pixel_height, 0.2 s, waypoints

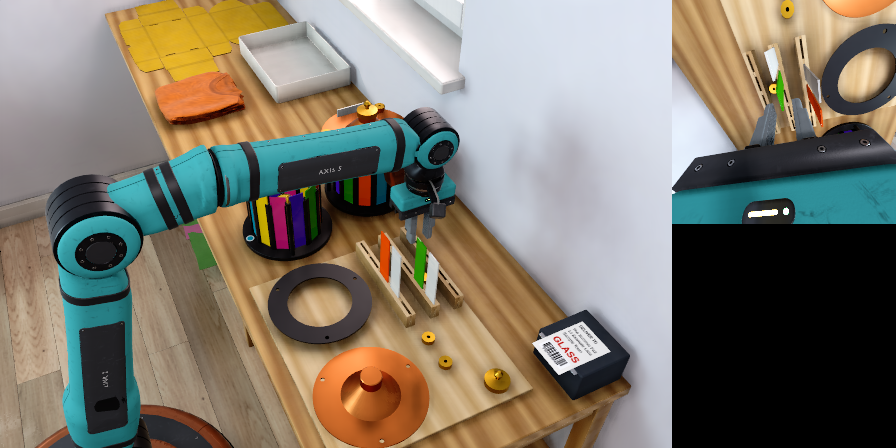R 136 892 930, -1 100 1, -92 0 -40, 24. Camera 1072, -2 68 73, 100 3 0

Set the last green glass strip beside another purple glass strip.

R422244154499498499500
